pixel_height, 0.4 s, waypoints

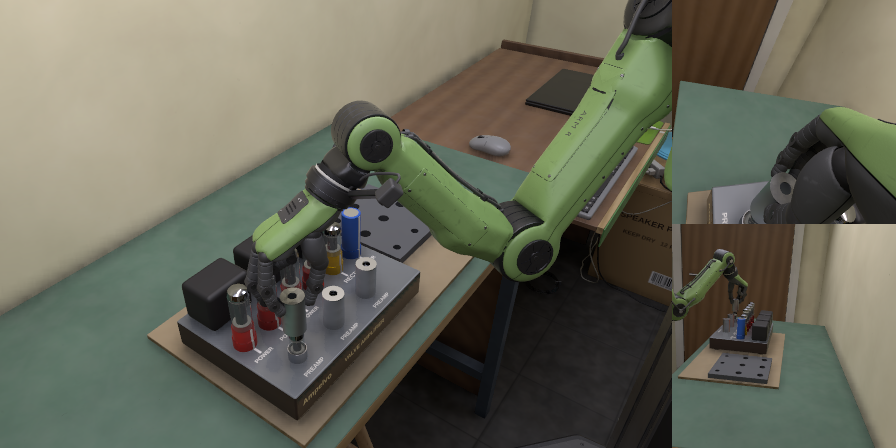R -61 483 518, 3 99 -11, -96 -1 -30, 24, tips 15 27 124, 24 65 126, 6 67 125, -10 42 56. Base. Camera 653, -1 58 81, 100 1 0

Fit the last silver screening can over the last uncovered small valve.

R294316138499501501485t502517495i499491498m500491497r500501500
